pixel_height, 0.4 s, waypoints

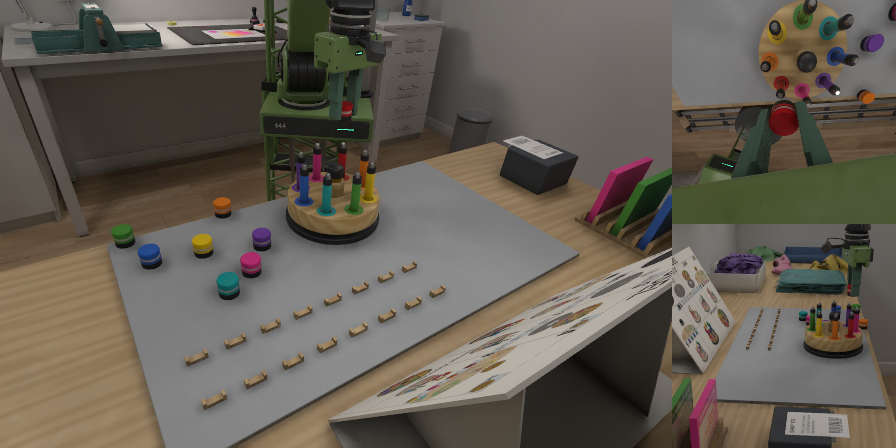R 28 254 706, -1 100 -1, -72 -1 -69, 30. Base. Camera 442, 3 57 82, 100 -6 0

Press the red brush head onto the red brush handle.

R344119182500500500470 B500500500
